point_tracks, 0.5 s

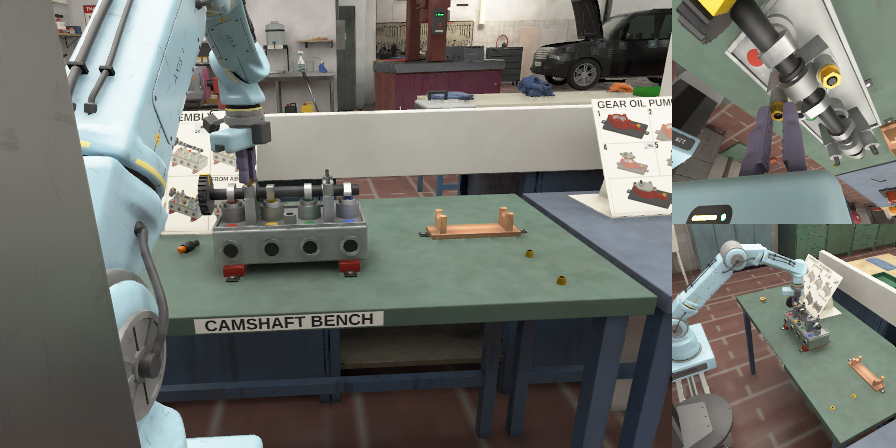R -157 -90 892, 2 94 34, 40 -32 86, 12. Base. Camera 395, -2 -94 -34
0: (242.7, 105.7, 0.852)
1: (243.5, 175.3, 0.878)
2: (253.1, 171.3, 0.906)
base: (0.000, 0.000, 0.000)

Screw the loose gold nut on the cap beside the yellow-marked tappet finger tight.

0: (244.3, 106.7, 0.847)
1: (242.5, 174.8, 0.887)
2: (257.0, 174.2, 0.889)
